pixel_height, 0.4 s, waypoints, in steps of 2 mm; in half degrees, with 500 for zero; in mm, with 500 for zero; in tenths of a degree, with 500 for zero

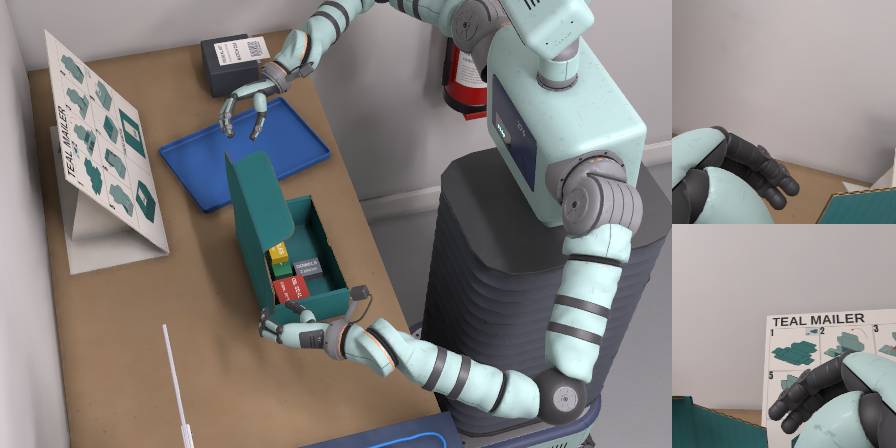R -151 1292 1304, -10 57 -82, -97 -24 -5, 28, tips 13 19 104, 18 59 105, 3 60 105. L -69 1330 926, -44 37 82, 88 3 47, 28, tips 13 -19 105, 18 -60 105, 3 -60 105. Base. Camera 2307, 2 77 64, 100 -2 0

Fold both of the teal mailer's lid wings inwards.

R228140495483492479501t500499500i500500500 L278310488500500500501t500500500i500500500m500500500 B500500500
